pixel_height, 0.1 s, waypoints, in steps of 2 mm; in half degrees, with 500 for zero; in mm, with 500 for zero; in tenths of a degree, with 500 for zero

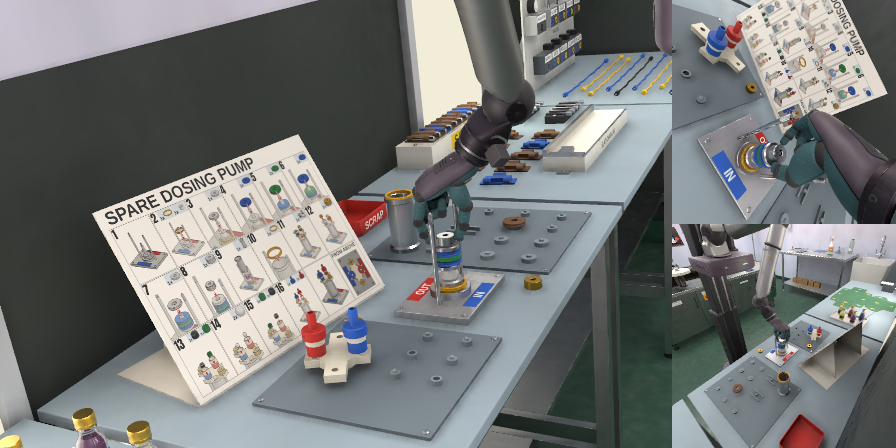R 109 459 1220, 2 98 18, -100 0 9, 18, tips 15 23 124, 16 69 125, 7 44 66, -10 41 58, -22 40 53. Base. Camera 1369, -4 32 95, 99 13 0

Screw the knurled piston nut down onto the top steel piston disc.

R444234455483444498495t501500500i499496500m500500508r500500508l501499507 B500500500
